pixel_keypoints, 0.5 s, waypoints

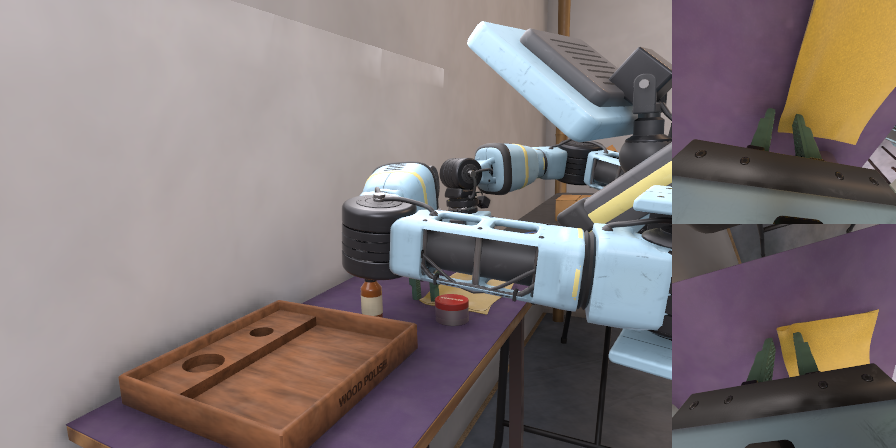R 295 94 1143, 10 98 15, 83 0 -57, 27. L 172 133 968, 10 99 14, 82 0 -57, 26. Base. Camera 327, -6 -98 -18

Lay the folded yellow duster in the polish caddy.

R625485501623563496635564505 L582514501594606507582605495 B500500500
